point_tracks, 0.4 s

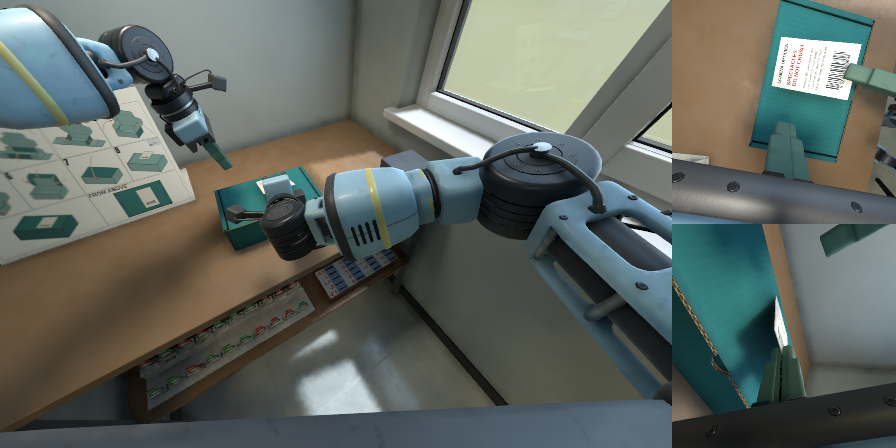R -133 -81 522, -30 -44 85, -16 -85 -50, 0. L -250 -137 505, 24 55 80, 46 66 -59, 0. Base. Head -2 49. Camera 456, 0 -66 -75
0: (283.3, 207.8, 0.420)
1: (279.2, 192.3, 0.527)
2: (276.7, 184.2, 0.517)
10: (182.3, 111.6, 0.409)
11: (224.9, 164.2, 0.499)
12: (223.4, 159.8, 0.511)
base: (0.000, 0.000, 0.000)
head: (-0.039, 0.849)

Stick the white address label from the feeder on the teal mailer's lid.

0: (287.6, 221.5, 0.433)
1: (283.4, 205.6, 0.542)
2: (279.9, 194.2, 0.527)
10: (182.6, 112.1, 0.409)
11: (225.0, 164.7, 0.499)
12: (223.5, 160.2, 0.511)
head: (-0.038, 0.849)
